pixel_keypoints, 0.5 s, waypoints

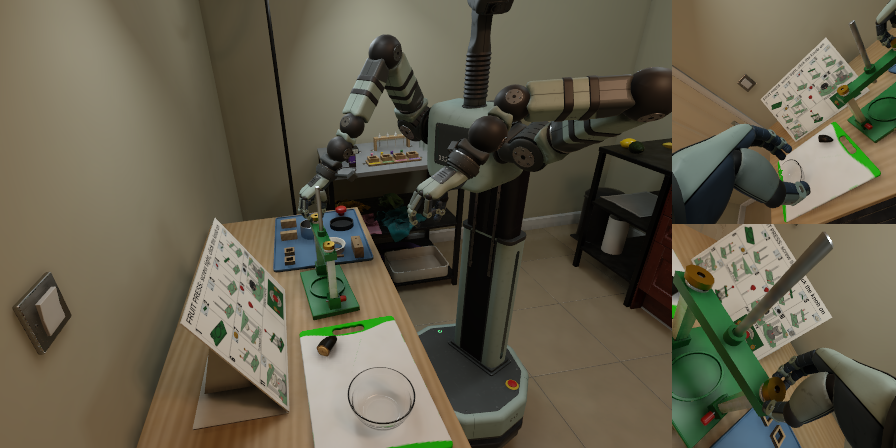R -61 -23 1118, 8 89 46, -92 24 -31, 22, tips 12 20 104, 21 56 106, 4 53 105, -8 34 50. L 188 -11 808, -5 87 49, 92 -15 35, 40, tips 13 -13 104, 19 -65 105, 5 -66 105, -9 -34 55. Base. Camera 1529, -7 -89 -45

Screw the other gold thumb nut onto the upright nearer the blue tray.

R474428498483487490473487506t503515496i498490497m500495498r500501498 L598410501602488502575495499t500500500i500500500m500499500r500499500 B500500500
